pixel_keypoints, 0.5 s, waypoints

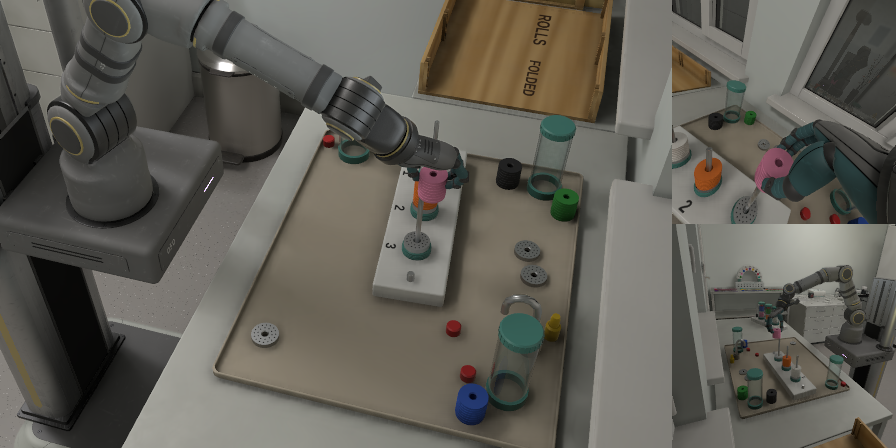R 140 -67 1169, 7 41 91, 99 11 -12, 33, tips 13 16 104, 20 61 105, 5 62 105. Base. Camera 969, 0 -71 -70

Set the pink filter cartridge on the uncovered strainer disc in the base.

R593360501575421500600423503t501516497i499491498m500491498 B500500500
